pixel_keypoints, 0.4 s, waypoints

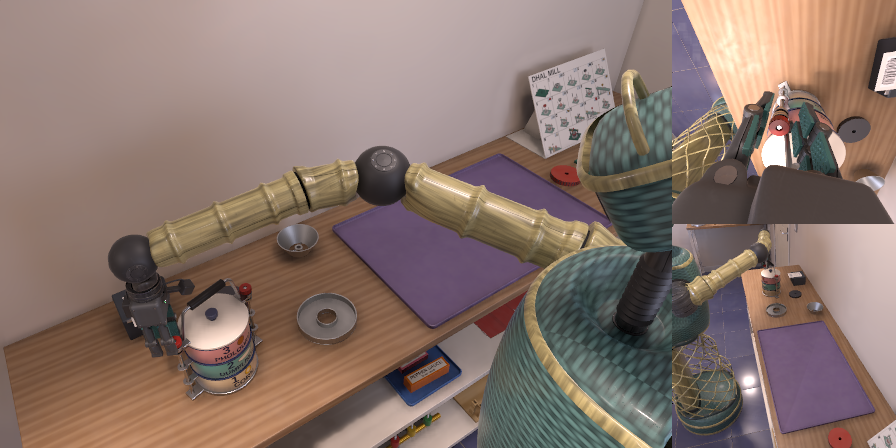R -354 239 1095, 3 77 64, -13 -63 76, 37. Base. Camera 1087, -3 -76 -65

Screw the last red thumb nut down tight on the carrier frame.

R322613498345680507327662491 B500500500
